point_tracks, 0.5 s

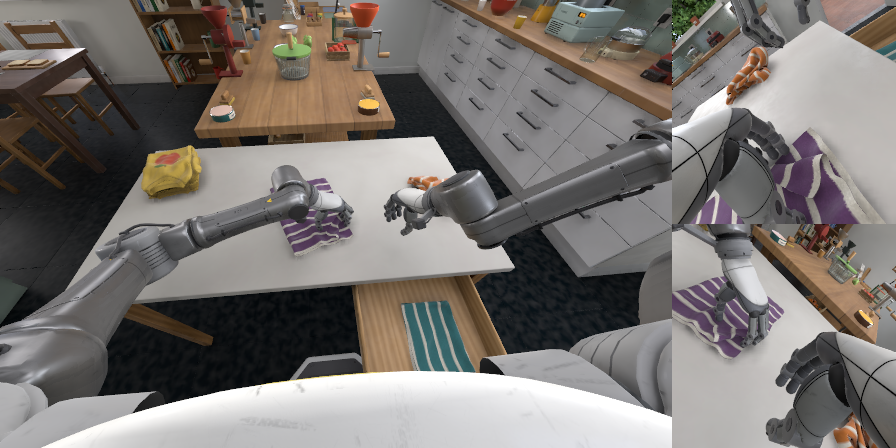R 171 0 624, -1 61 79, -43 -72 54, 39, tips 14 23 134, 25 78 135, 6 79 135, -11 79 131. L -8 3 745, 3 59 80, -95 27 -17, 71, tips 11 -7 134, 25 -91 135, 6 -96 135, -12 -90 132. Base. Camera 1414, 0 -60 -80
0: (408.0, 192.2, 0.529)
1: (402.8, 230.9, 0.608)
2: (390.4, 215.6, 0.640)
3: (0.014, 0.023, 0.134)
4: (0.025, 0.078, 0.135)
5: (0.006, 0.079, 0.135)
6: (-0.011, 0.079, 0.131)
10: (331.1, 199.3, 0.648)
11: (319.4, 227.6, 0.737)
12: (345.3, 220.2, 0.752)
13: (0.011, -0.007, 0.134)
14: (0.025, -0.091, 0.135)
15: (0.006, -0.096, 0.135)
16: (-0.012, -0.090, 0.132)
base: (0.000, 0.000, 0.000)

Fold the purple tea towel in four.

0: (407.8, 192.1, 0.529)
1: (402.6, 230.8, 0.608)
2: (390.3, 215.6, 0.640)
5: (0.006, 0.078, 0.135)
6: (-0.012, 0.079, 0.131)
10: (333.0, 199.4, 0.652)
11: (319.3, 228.1, 0.739)
12: (349.0, 219.6, 0.757)
13: (0.010, 0.003, 0.133)
14: (0.025, -0.098, 0.135)
15: (0.006, -0.098, 0.135)
16: (-0.012, -0.098, 0.131)
